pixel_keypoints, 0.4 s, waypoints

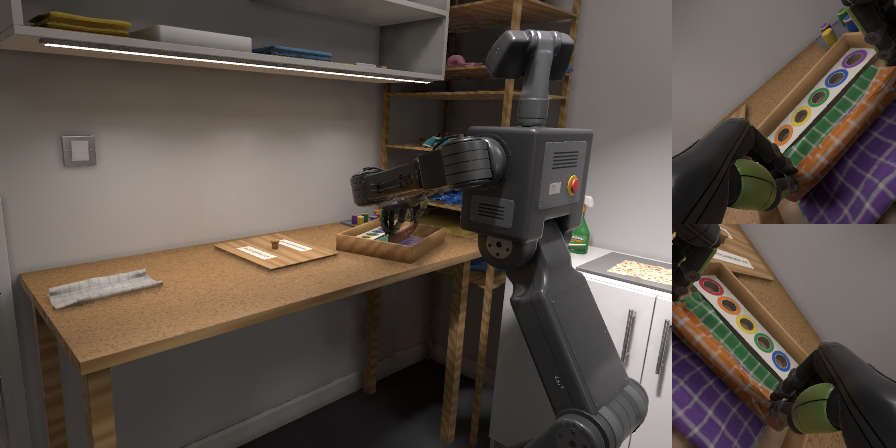R 283 -19 1781, -17 94 30, -94 -25 23, 0, tips 16 41 125, 21 52 126, 2 47 124, -12 47 122, -28 49 110. L 187 22 1626, -17 94 29, 70 32 -64, 0, tips 16 -40 125, 21 -52 126, 5 -49 125, -12 -47 122, -28 -49 110. Base. Camera 453, 3 -98 -22

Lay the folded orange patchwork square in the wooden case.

R585452500582501498577499498t504537480i498477489m502492496r500501500l500500500 L564463499561517497556515497t503464480i498523489m500509495r500500500
